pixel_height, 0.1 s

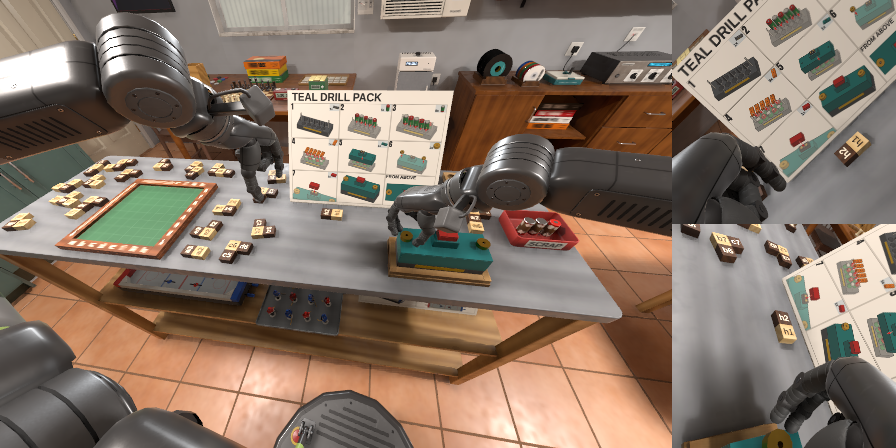R 135 361 304, 1 100 0, -66 0 75, 32, tips 15 23 124, 23 70 125, 6 71 125, -10 40 66, -21 39 60. L -135 248 346, 0 100 0, -31 0 -95, 39, tips 15 -9 124, 15 -84 125, 7 -43 74, -10 -40 66, -22 -39 60. Base. Head 18 40. Camera 419, -3 73 69, 100 4 0

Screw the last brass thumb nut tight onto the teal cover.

R406233058499454501501t500500500i500500500m500500500r500500500l500500500 L268181171500500500501t500500500i500501500m500500500r500500500l500500500 B500500500
